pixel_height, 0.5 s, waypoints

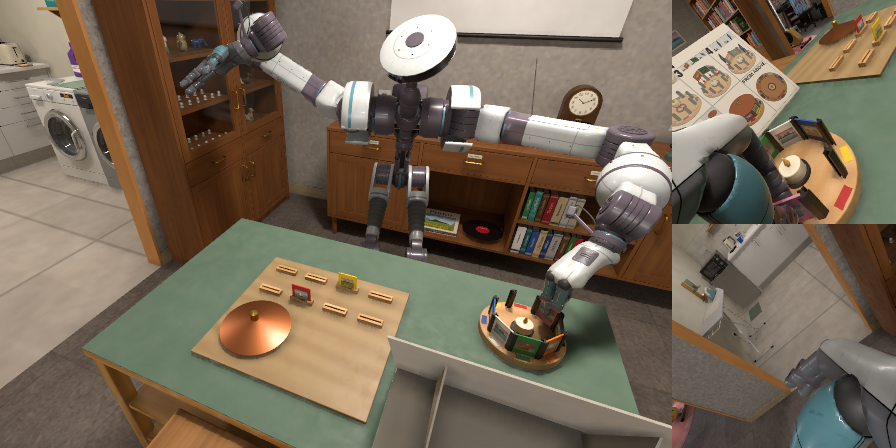R -398 185 1069, -51 37 -78, -67 40 62, 119, tips 21 -14 152, 30 130 154, 6 130 155. L 487 583 568, -8 99 -7, 82 10 56, 0, tips 21 -47 153, 25 -66 155, 9 -56 79. Base. Camera 648, 0 53 85, 100 0 0

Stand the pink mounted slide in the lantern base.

Rt500500500 L551300088500500500503t500507500i499491500m500501504 B500500500
